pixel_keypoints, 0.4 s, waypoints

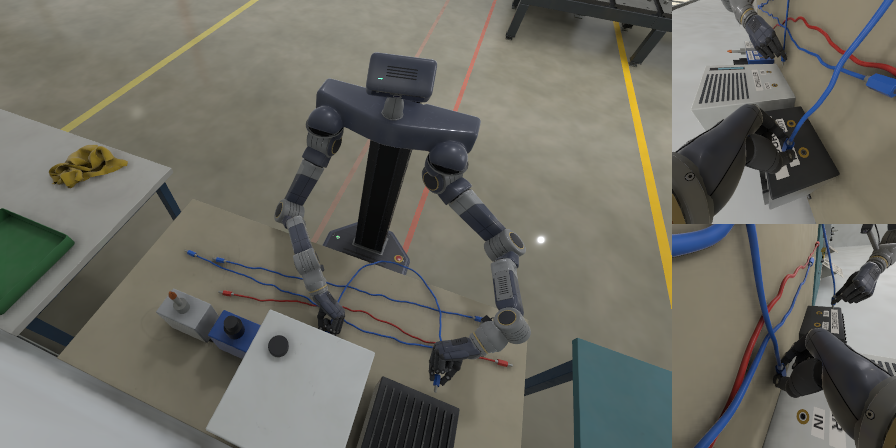R -29 341 1041, -25 96 13, 95 27 -15, 4, tips 15 33 125, 15 61 126, 6 43 75, -10 40 66, -22 39 60. L 271 409 894, -30 94 13, 93 32 -18, 3, tips 16 -34 125, 16 -60 127, 6 -45 62, -10 -43 56, -22 -42 51. Base. Camera 1058, 4 -58 -81

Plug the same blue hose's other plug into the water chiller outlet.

R499608495487661495492662496t501513496i502487496m500500495r500500495l502501495 L616667500603729501597726499t501484495i502516495m500500500r500500500l501500500 B500500500
